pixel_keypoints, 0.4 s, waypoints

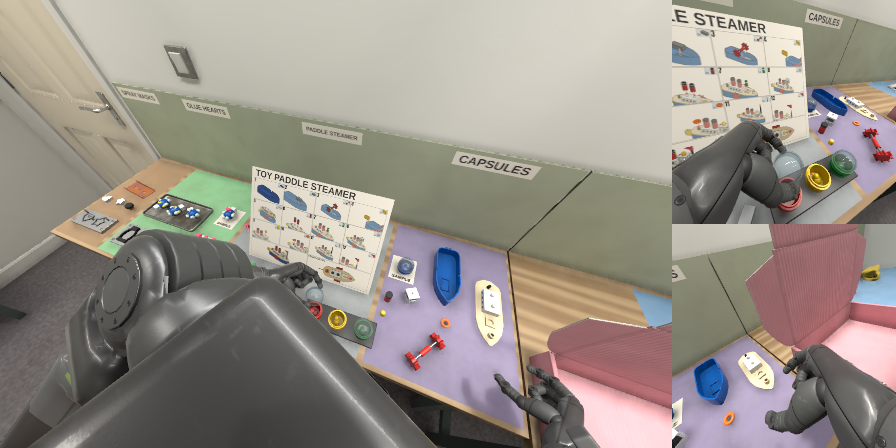R 376 313 471, -16 -15 98, 98 -16 13, 40, tips 15 9 125, 15 84 125, 6 43 75, -10 40 66, -21 39 60. L -60 184 602, 61 72 34, -48 67 -56, 29, tips 15 -16 124, 15 -75 125, 6 -45 63, -10 -42 56, -22 -41 51. Base. Head 45 50. Camera 671, 0 -64 -77

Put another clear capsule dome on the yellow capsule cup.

R751817500666731499693718501t500500500i500499500m500500500l500500500 L462562488485620486494605470t501487498i501511499m500500500r499499499l500499499 B500500500 E500500
